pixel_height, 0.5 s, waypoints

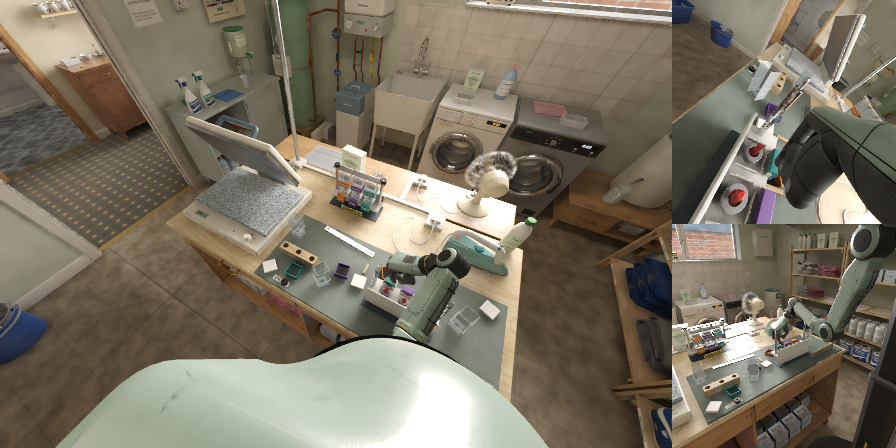R 220 813 393, 0 100 0, -78 0 63, 0, tips 27 53 96, 23 58 149, 8 52 90, -14 49 80. Base. Camera 944, 0 78 63, 100 0 0

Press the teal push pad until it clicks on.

R392278131500500500500t500500500i500500500m501500500r500499501 B500500500
